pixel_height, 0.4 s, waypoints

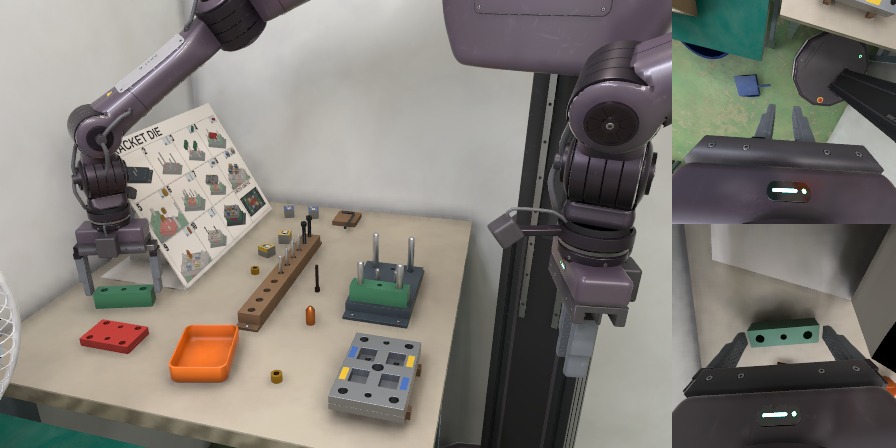R -385 495 881, 1 100 0, 100 -1 6, 110. L 247 368 496, -1 100 0, 14 0 99, 24. Camera 531, 0 39 92, 100 1 0

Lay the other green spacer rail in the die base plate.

R124293021500500501460 L571354163500500500500
